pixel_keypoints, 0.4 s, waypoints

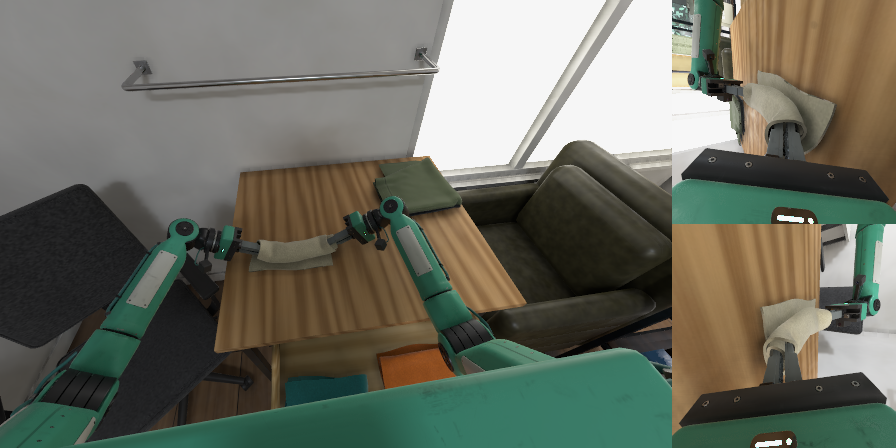R -11 55 800, -85 44 29, -49 -44 -75, 4. L -222 79 779, 85 24 47, -51 56 65, 4. Base. Head -9 49. Camera 1476, 0 -66 -75

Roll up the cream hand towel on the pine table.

R530500502496527498494524507 L383525500425540497427537505 B500500500 E500500
